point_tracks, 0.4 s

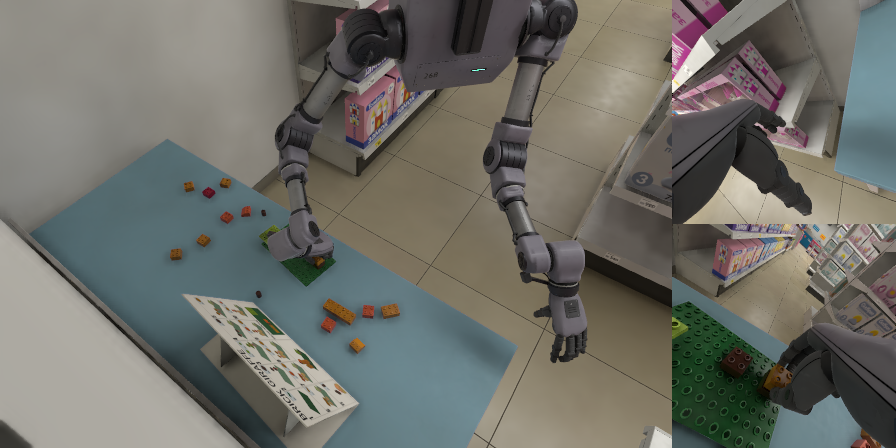R -56 100 1287, 6 60 80, 71 -59 39, 26, tips 15 26 124, 22 66 125, 5 66 125, -12 43 56, -28 40 51. L 530 279 1049, 4 61 79, -14 -78 61, 96, tips 15 12 123, 26 -105 124, 5 -106 125, -16 -106 122, -40 -102 103. Base. Camera 1121, -4 -61 -79
0: (312.7, 232.7, 1.191)
1: (311.4, 260.1, 1.278)
2: (322.1, 250.9, 1.296)
3: (0.015, 0.026, 0.124)
4: (0.022, 0.066, 0.125)
5: (0.005, 0.066, 0.125)
6: (-0.012, 0.043, 0.056)
7: (-0.028, 0.040, 0.051)
10: (565.6, 313.2, 0.954)
11: (536.5, 313.4, 1.084)
12: (557.5, 357.0, 1.013)
13: (0.015, 0.012, 0.123)
14: (0.026, -0.105, 0.124)
15: (0.005, -0.106, 0.125)
16: (-0.016, -0.106, 0.122)
17: (-0.040, -0.102, 0.103)
base: (0.000, 0.000, 0.000)

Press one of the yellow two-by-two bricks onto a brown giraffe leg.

0: (312.9, 233.8, 1.197)
1: (313.3, 259.4, 1.287)
2: (320.5, 253.3, 1.298)
3: (0.019, 0.059, 0.111)
4: (0.021, 0.049, 0.119)
5: (0.005, 0.051, 0.119)
6: (-0.012, 0.042, 0.056)
7: (-0.027, 0.039, 0.052)
10: (565.6, 313.2, 0.954)
11: (536.5, 313.4, 1.084)
12: (557.4, 357.1, 1.013)
